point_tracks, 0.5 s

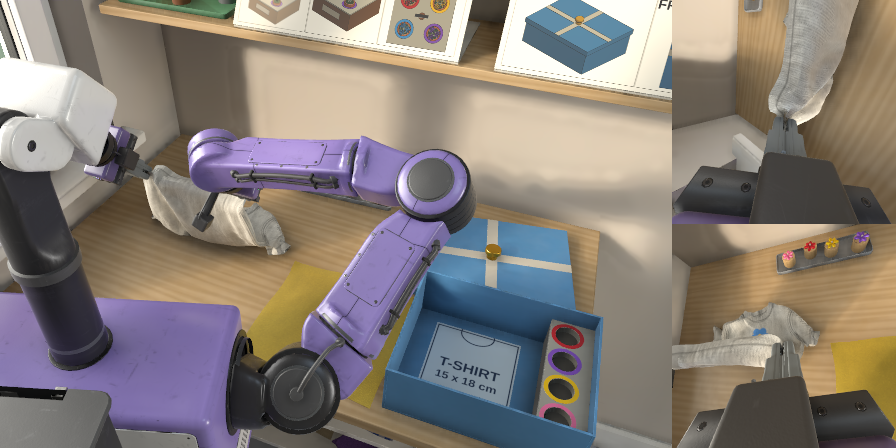R -164 -59 1094, 6 16 98, 96 27 -11, 3. L -378 -103 1167, 26 22 94, -29 95 -14, 4. Base. Camera 841, 1 -77 -64
0: (229.1, 174.4, 0.976)
1: (238.9, 188.8, 1.095)
2: (250.7, 192.1, 1.092)
10: (101.8, 149.3, 1.054)
11: (138.3, 175.7, 1.165)
12: (142.5, 164.1, 1.169)
base: (0.000, 0.000, 0.000)

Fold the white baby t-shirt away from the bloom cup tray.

0: (225.9, 188.8, 0.976)
1: (233.6, 205.9, 1.093)
2: (246.5, 209.9, 1.091)
10: (97.7, 162.7, 1.053)
11: (132.7, 192.3, 1.162)
12: (137.8, 179.9, 1.167)
base: (0.000, 0.000, -0.001)
